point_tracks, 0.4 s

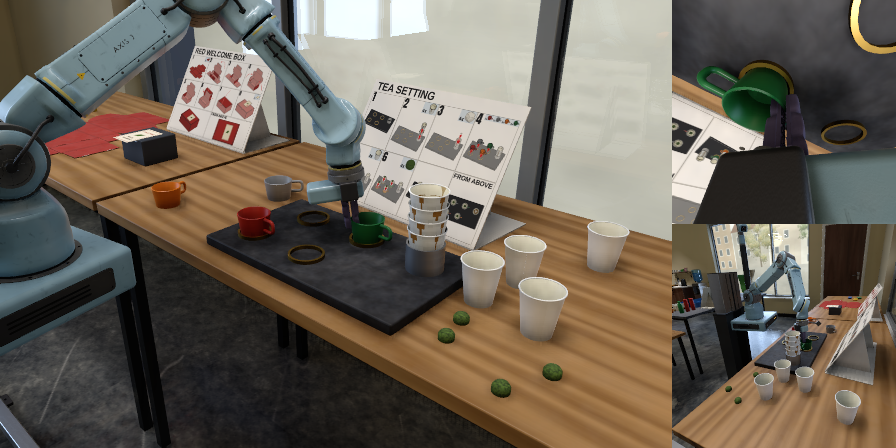R 33 -5 1138, 14 91 40, -99 15 0, 3. Base. Camera 505, -1 -91 -41
0: (343.6, 161.9, 1.090)
1: (357.5, 219.3, 1.138)
2: (345.9, 221.1, 1.138)
base: (0.000, 0.000, 0.000)

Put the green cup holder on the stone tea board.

0: (343.6, 162.8, 1.091)
1: (356.7, 220.3, 1.139)
2: (346.6, 221.8, 1.139)
